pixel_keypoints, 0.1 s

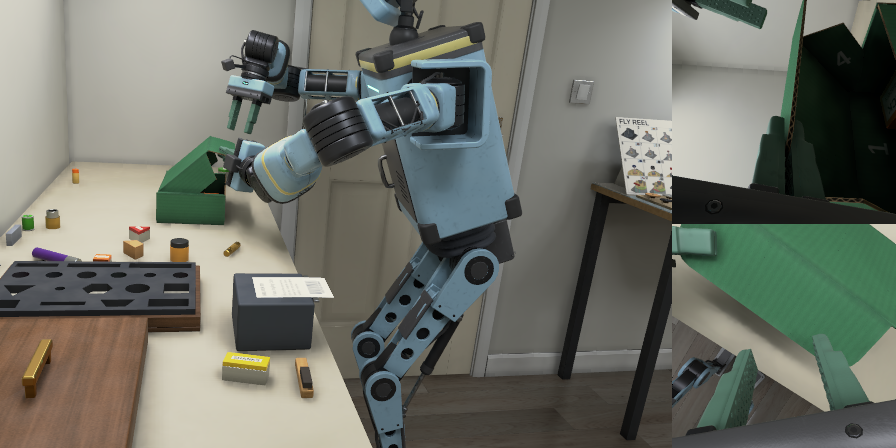R -242 -245 1538, -27 96 3, -84 -25 48, 46. L -263 -168 1436, -62 -38 69, -30 92 24, 2. Base. Camera 434, 9 -96 -28

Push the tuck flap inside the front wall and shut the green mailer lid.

R403281481411356493384351486 L418428504391407504392398505 B500500500
